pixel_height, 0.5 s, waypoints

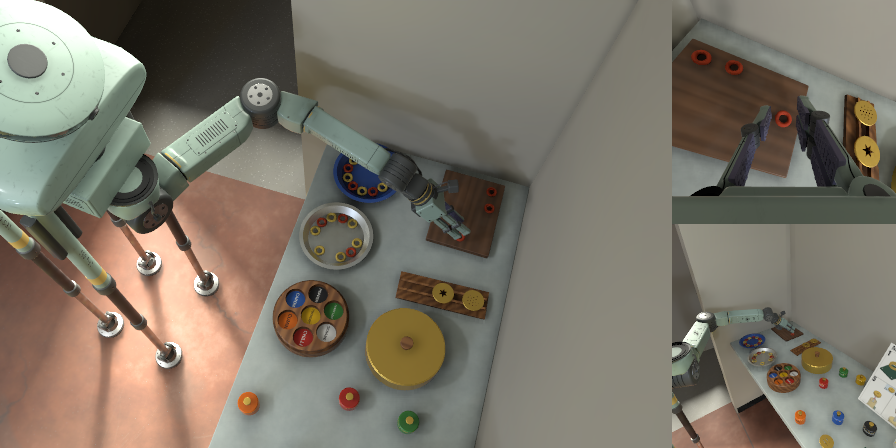R 317 1405 686, 68 71 -19, -3 -23 -97, 33. Base. Camera 1473, 1 90 44, 100 -1 0

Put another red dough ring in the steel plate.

R459230041501498499500
